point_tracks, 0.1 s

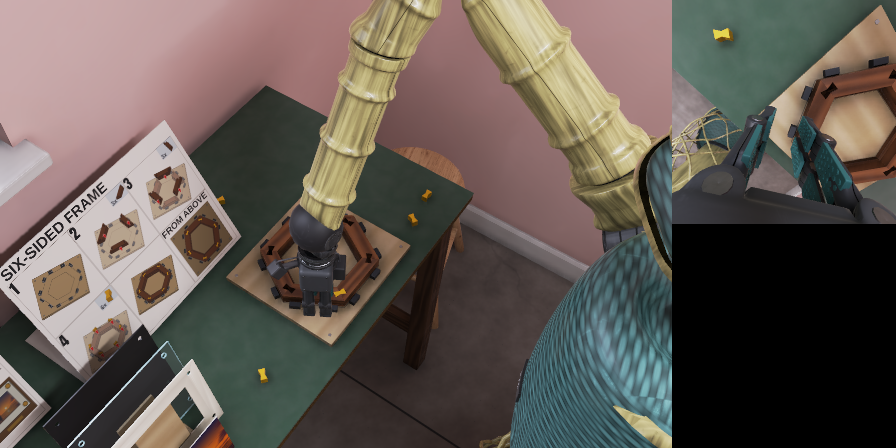R -32 138 1418, 0 59 81, 7 -81 59, 32. Base. Camera 1314, 0 -59 -81
0: (316.4, 262.3, 1.320)
1: (316.3, 310.1, 1.402)
2: (318.7, 285.7, 1.433)
base: (0.000, 0.000, 0.000)

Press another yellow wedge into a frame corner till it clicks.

0: (296.4, 280.6, 1.299)
1: (291.9, 327.1, 1.382)
2: (305.9, 304.8, 1.409)
